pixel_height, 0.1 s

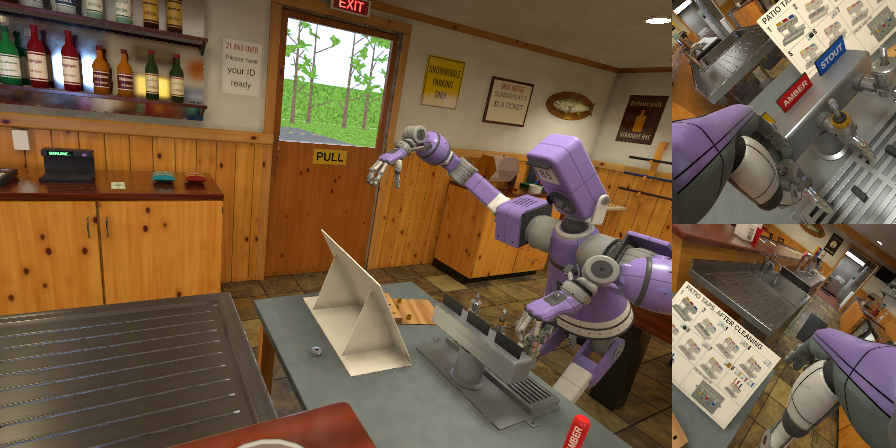R 212 246 1339, -7 99 -12, -82 -12 -56, 96, tips 15 -12 123, 21 106 124, 4 106 125, -13 107 122. L 548 488 796, 2 100 2, 99 -2 14, 33, tips 15 -23 125, 24 -71 126, 6 -71 125, -10 -40 66. Base. Camera 670, 4 30 95, 99 -12 0

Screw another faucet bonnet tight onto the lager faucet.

R385183424 L532338183499445500498t500499500i500500500m500500500r500500500 B500500500
